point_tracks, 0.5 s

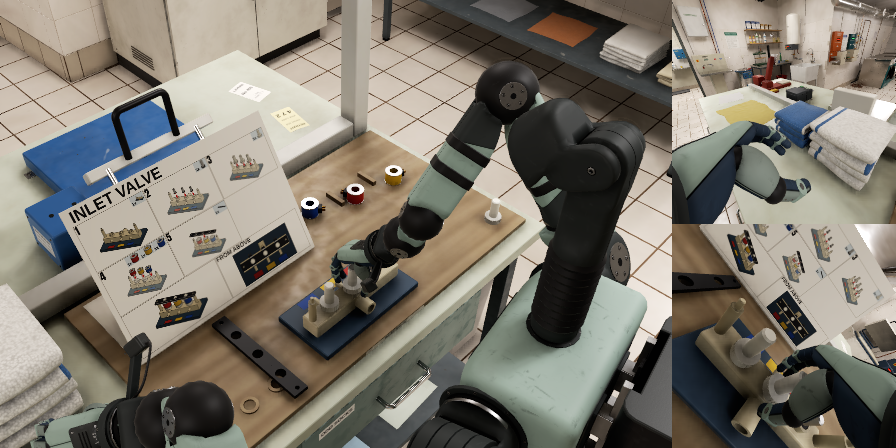R 30 110 1329, -1 73 68, -74 -47 49, 45, tips 12 11 104, 20 68 105, 5 68 105, -8 34 55. L -324 244 900, -32 10 94, 89 -31 34, 44, tips 13 -11 104, 19 -67 105, 5 -68 105, -8 -33 56. Camera 1060, 0 -73 -68
0: (352.8, 235.8, 1.248)
1: (364.4, 291.9, 1.314)
2: (338.1, 274.0, 1.345)
3: (0.012, 0.011, 0.104)
4: (0.020, 0.068, 0.105)
5: (0.005, 0.068, 0.105)
6: (-0.008, 0.034, 0.055)
10: (72.2, 436.2, 0.787)
11: (100.0, 408.8, 0.911)
12: (47.8, 429.4, 0.889)
13: (0.013, -0.011, 0.104)
14: (0.019, -0.067, 0.105)
15: (0.005, -0.068, 0.105)
16: (-0.008, -0.033, 0.056)

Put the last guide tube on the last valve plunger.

0: (353.5, 208.7, 1.209)
1: (365.4, 267.9, 1.275)
2: (338.3, 250.0, 1.306)
3: (0.013, 0.010, 0.104)
4: (0.020, 0.067, 0.105)
5: (0.005, 0.069, 0.105)
10: (72.3, 436.1, 0.787)
11: (100.1, 408.6, 0.911)
12: (47.7, 429.3, 0.889)
13: (0.013, -0.010, 0.104)
